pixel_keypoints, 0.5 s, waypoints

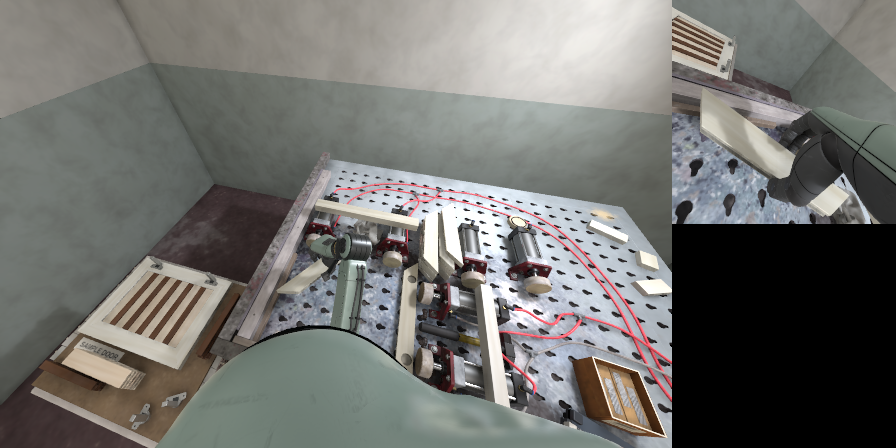R -44 146 817, 1 64 77, -67 -57 48, 48, tips 20 23 148, 31 90 150, 8 90 150, -14 51 67. Base. Head -15 50. Camera 1655, 0 -64 -77

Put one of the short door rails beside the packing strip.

R461555532472583541459575515t502528493i499485497m499485496r500499500 B500500500
